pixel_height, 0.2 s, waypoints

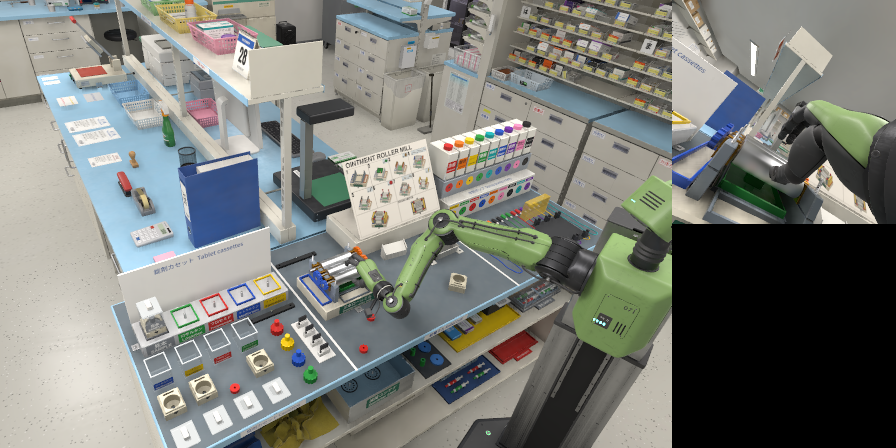R 111 1072 1218, -41 59 70, -32 -81 49, 45, tips 15 17 124, 24 76 125, 7 77 126, -10 40 66. Base. Camera 1209, 3 58 81, 100 -5 0

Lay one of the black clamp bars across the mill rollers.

R352266160500500500501t500500500i500500500m500500500r500500499 B500500500
